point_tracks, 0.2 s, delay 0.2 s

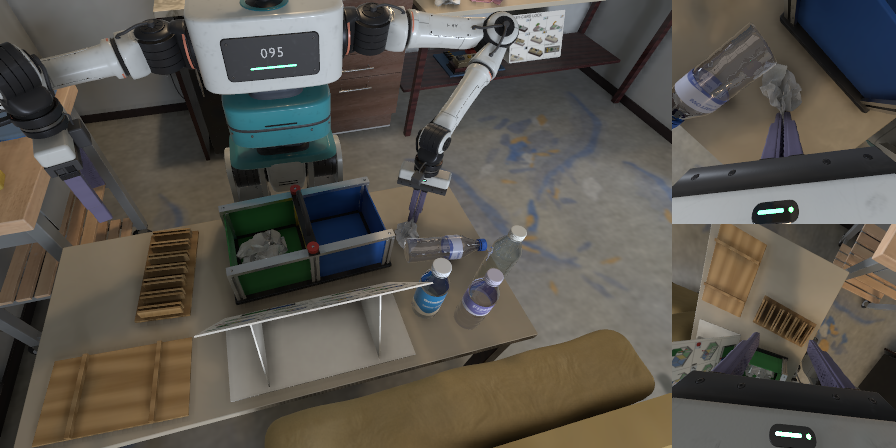R -457 -51 715, -1 62 79, -48 -69 54, 90. L 223 -19 1070, -6 72 69, -94 -28 21, 3. Base. Camera 1616, 1 -62 -79
0: (62.7, 148.2, 0.620)
1: (102.2, 215.7, 0.685)
2: (94.3, 178.6, 0.744)
10: (421.2, 183.4, 0.988)
11: (408.3, 215.3, 1.073)
12: (416.0, 217.5, 1.068)
base: (0.000, 0.000, 0.000)

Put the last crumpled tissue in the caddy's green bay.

10: (424.1, 181.3, 0.991)
11: (411.5, 213.4, 1.076)
12: (418.3, 215.3, 1.072)
